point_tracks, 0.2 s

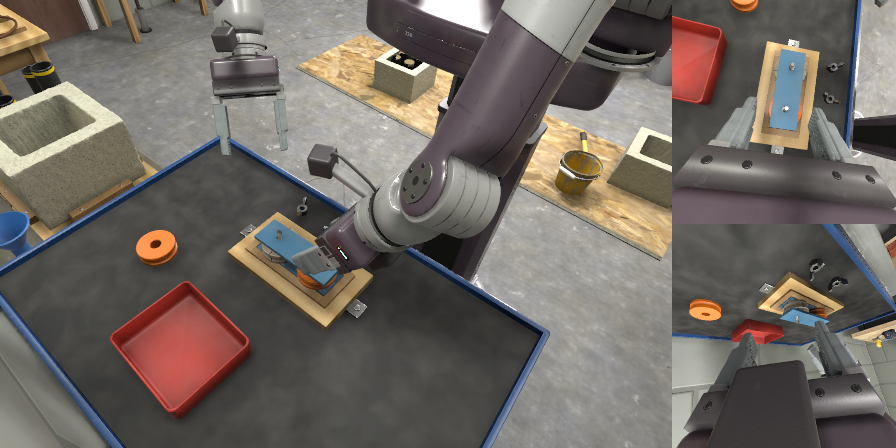R -123 -120 633, 9 98 17, 99 -11 11, 75. L -15 27 536, -49 24 84, 63 -57 53, 65. Base. Camera 532, 2 -66 -75
0: (243.8, 61.4, 0.613)
1: (222.0, 147.0, 0.628)
2: (285.0, 141.5, 0.638)
10: (376.5, 221.8, 0.435)
11: (343.5, 225.1, 0.558)
12: (300.7, 264.6, 0.513)
base: (0.000, 0.000, 0.000)

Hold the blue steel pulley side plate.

0: (243.8, 61.5, 0.613)
1: (222.0, 147.0, 0.628)
2: (285.0, 141.5, 0.638)
10: (361.8, 220.8, 0.456)
11: (333.2, 224.2, 0.580)
12: (291.3, 262.1, 0.535)
